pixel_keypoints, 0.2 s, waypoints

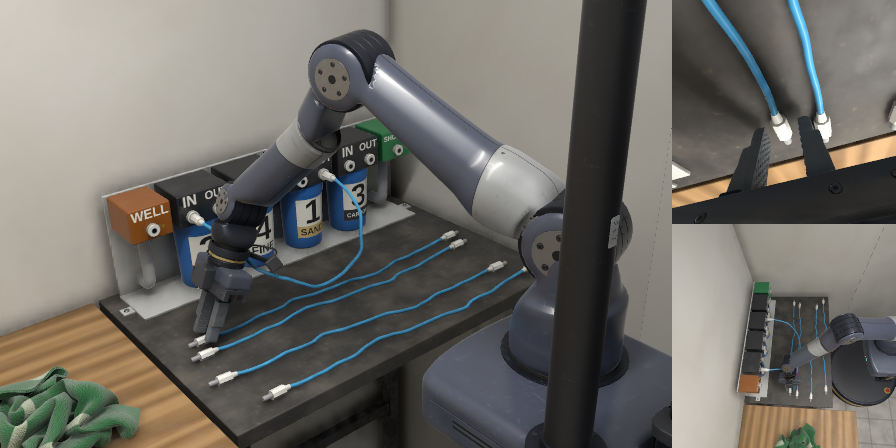R -219 179 1338, -29 94 17, 61 31 -73, 29. Base. Camera 1557, -4 -90 -43

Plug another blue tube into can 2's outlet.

R389566503365656501377672505 B500500500
